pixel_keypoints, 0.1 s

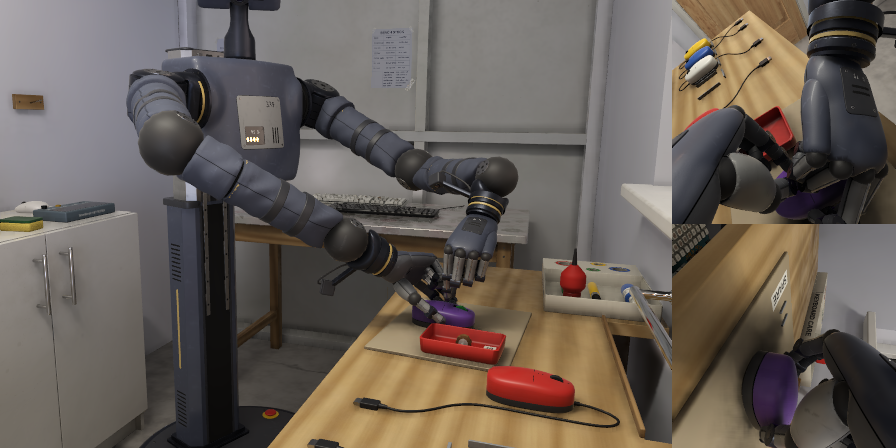R 188 153 1011, 68 70 -21, 45 -18 87, 50, tips 14 13 124, 24 78 125, 8 78 125, -10 43 55, -22 42 51. L 196 115 993, -15 96 23, 45 -14 88, 0, tips 15 -38 124, 17 -56 126, 6 -44 75, -10 -40 66, -21 -39 59. Base. Camera 358, 1 -98 -18

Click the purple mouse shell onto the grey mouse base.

R558559500601640507611625494t510559472i497469491m498470488r500499501l500500500 L628499500t500500500i500500500m500500500r500500500l500500501 B500500500
